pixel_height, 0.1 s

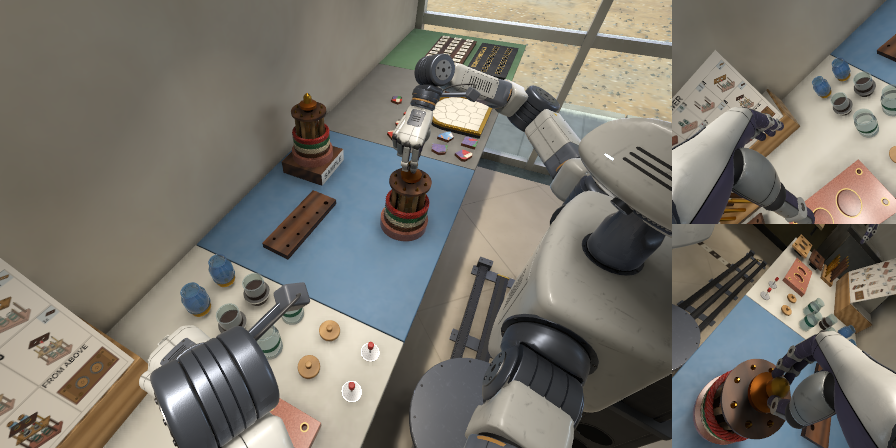R 180 564 715, 0 100 0, -49 -1 -87, 18, tips 15 28 124, 24 61 126, 7 61 125, -10 43 56, -22 42 51. L -170 463 157, 0 100 0, 80 0 -60, 96, tips 15 12 123, 21 -106 124, 4 -106 125, -13 -107 122, -28 -104 102. Base. Camera 792, -2 74 67, 100 3 0

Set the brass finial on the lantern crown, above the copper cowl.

R411165223500500500486t501513496i499492498m500493497r500499500l501500501 L214377329 B500500500
